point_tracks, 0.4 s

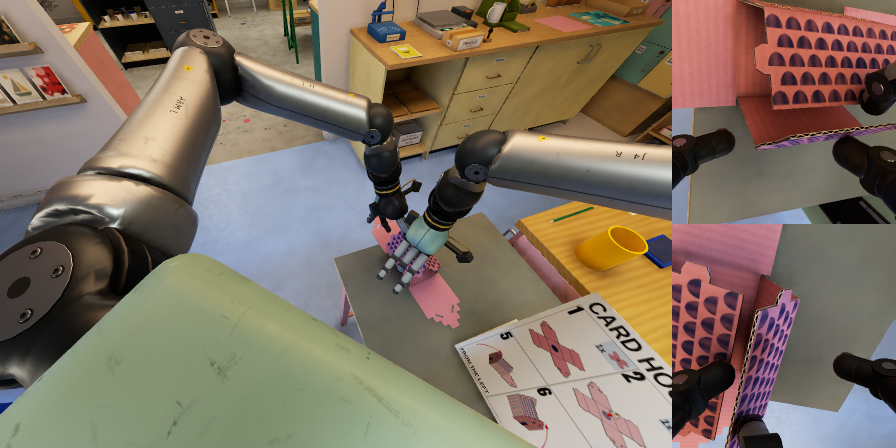R 186 91 586, -13 66 74, -69 47 -55, 58, tips 0 -39 136, 23 103 129, 0 37 137, -23 100 132. L 164 34 635, 28 77 58, 39 46 -80, 58, tips 0 39 135, 23 -99 132, 0 -37 137, -23 -102 129. Base. Camera 652, 0 -56 -83
0: (430.1, 228.5, 0.498)
1: (417.2, 250.9, 0.608)
2: (401.0, 268.3, 0.565)
3: (0.000, -0.039, 0.136)
4: (0.023, 0.103, 0.129)
5: (0.000, 0.037, 0.137)
6: (-0.023, 0.100, 0.132)
10: (388.6, 199.2, 0.566)
11: (404.2, 243.1, 0.604)
12: (387.2, 228.8, 0.666)
13: (0.000, 0.039, 0.135)
14: (0.023, -0.099, 0.132)
15: (0.000, -0.037, 0.137)
16: (-0.023, -0.102, 0.129)
base: (0.000, 0.000, 0.000)

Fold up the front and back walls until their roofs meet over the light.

0: (431.1, 228.6, 0.498)
1: (417.9, 251.0, 0.608)
2: (401.8, 268.3, 0.565)
3: (0.000, -0.039, 0.135)
4: (0.023, 0.103, 0.128)
6: (-0.023, 0.104, 0.128)
10: (389.3, 199.1, 0.566)
11: (404.8, 243.1, 0.604)
12: (387.6, 228.7, 0.667)
13: (0.000, 0.038, 0.136)
14: (0.023, -0.103, 0.129)
15: (0.000, -0.037, 0.138)
